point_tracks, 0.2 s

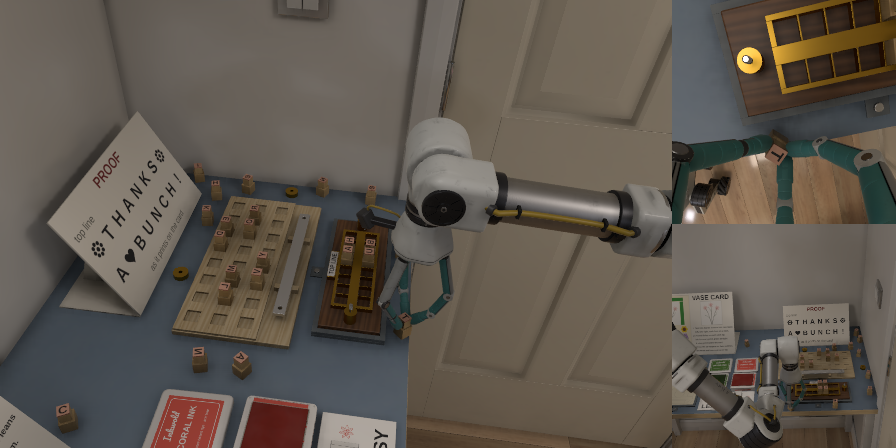R 109 142 867, -5 77 64, 76 -39 52, 9, tips 0 -19 199, 6 5 200, -6 4 199. Base. Camera 691, 5 -77 -64
0: (417.3, 258.9, 0.790)
1: (399.4, 320.2, 0.859)
2: (412.7, 311.1, 0.874)
3: (0.000, -0.019, 0.199)
4: (0.006, 0.005, 0.200)
5: (-0.006, 0.004, 0.199)
base: (0.000, 0.000, 0.000)

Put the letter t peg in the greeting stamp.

0: (417.3, 258.9, 0.790)
1: (401.5, 318.7, 0.862)
2: (410.6, 312.5, 0.872)
3: (0.000, -0.007, 0.196)
4: (0.000, -0.006, 0.195)
5: (0.000, -0.004, 0.196)
